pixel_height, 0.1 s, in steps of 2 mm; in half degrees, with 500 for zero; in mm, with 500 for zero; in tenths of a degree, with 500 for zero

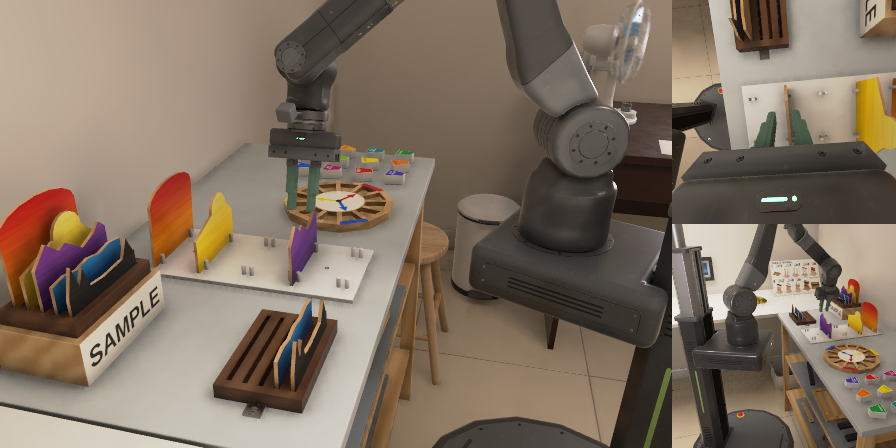R -58 406 930, -7 95 -30, -97 0 25, 22. Base. Camera 1344, 0 43 90, 100 0 0

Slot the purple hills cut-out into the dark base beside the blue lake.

R301205462500500500500
